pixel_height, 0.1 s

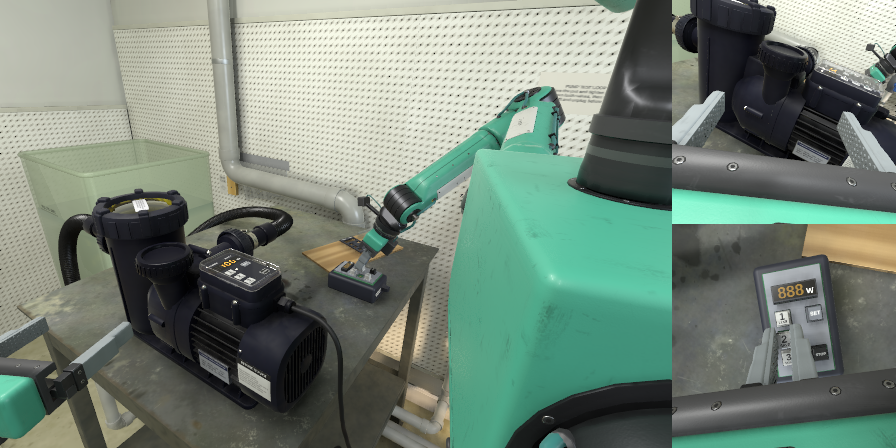R 90 438 780, -38 90 22, 51 0 86, 13. L -301 293 323, 15 7 99, 99 -10 -14, 110. Base. Camera 534, 2 39 92, 100 -5 0

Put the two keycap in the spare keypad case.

R361262095500500501496 L076331241500500500500 B500500500
